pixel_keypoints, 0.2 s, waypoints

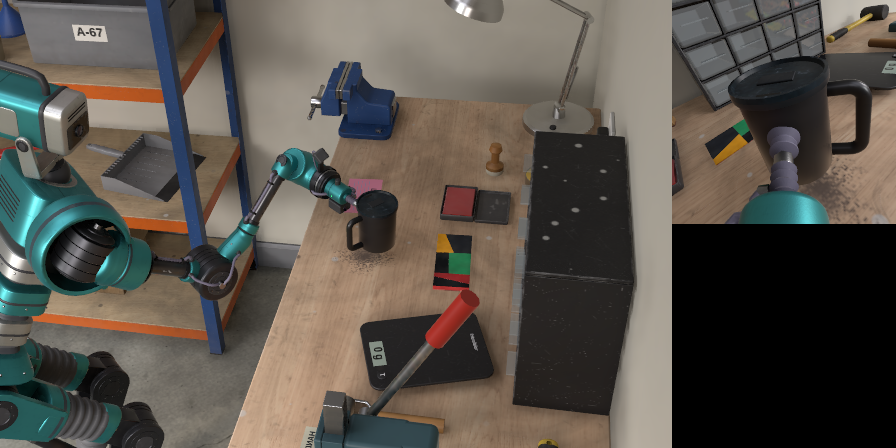R 58 -30 1910, 70 48 -53, -72 46 -52, 0. Camera 2134, -5 -79 -61

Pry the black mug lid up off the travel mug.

R490447501528490496520496497
